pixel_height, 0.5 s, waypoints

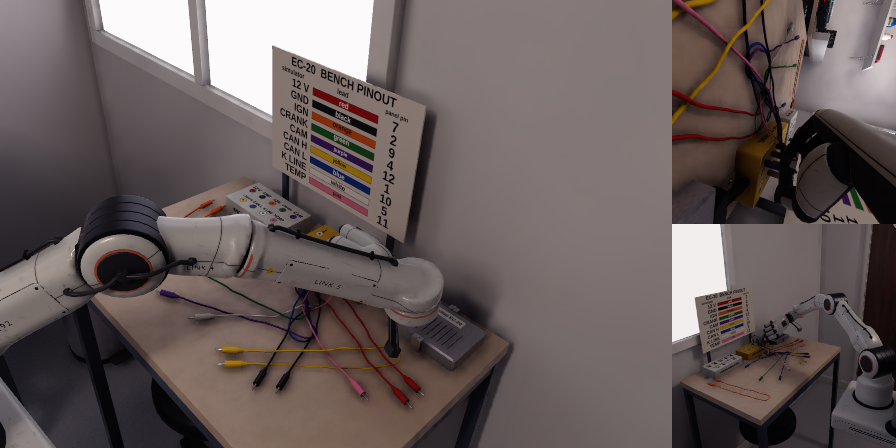R 100 700 880, 30 49 82, -94 0 35, 0, tips 21 56 154, 27 77 157, 9 64 89, -14 61 79, -31 60 72. Base. Camera 778, 4 57 82, 100 -6 0

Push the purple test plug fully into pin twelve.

R360273051499500501500t507525486i505475483m500500500r500500500l501500500 B500500500
